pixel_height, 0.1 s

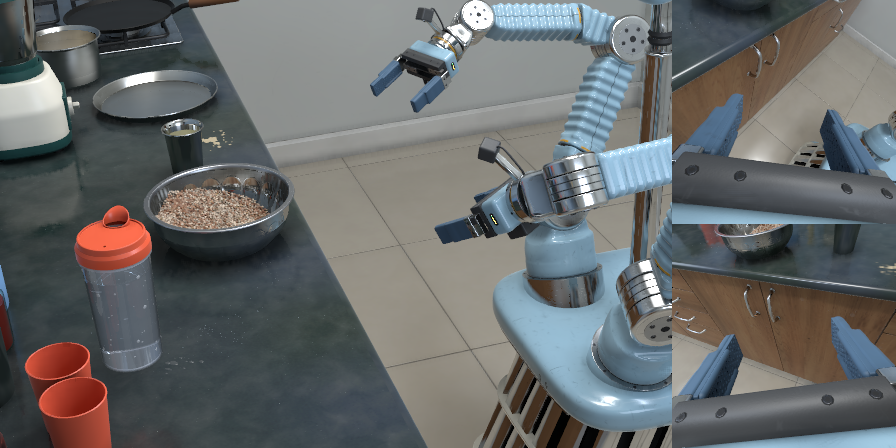R 66 788 1944, -69 38 -62, -68 -5 73, 94. L 140 773 1426, -57 52 64, 69 -12 72, 82. Camera 876, -3 48 88, 100 6 0

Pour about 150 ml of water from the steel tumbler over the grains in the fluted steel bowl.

R374098090490502515500 L435210111501486499495
